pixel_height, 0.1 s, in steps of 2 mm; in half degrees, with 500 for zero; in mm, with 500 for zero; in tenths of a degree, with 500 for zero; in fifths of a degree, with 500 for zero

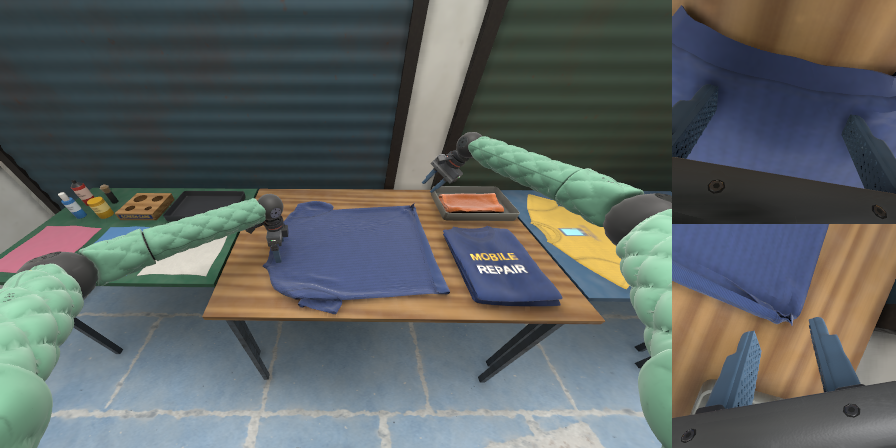R 388 544 848, -42 90 14, -55 -38 74, 40. L -222 699 634, 0 100 0, -8 0 100, 99. Base. Head 0 41. Camera 1513, 0 67 75, 100 0 0

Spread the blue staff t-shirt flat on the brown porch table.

R426186481497506496508 L277249406500500500500 B500500500 E500500
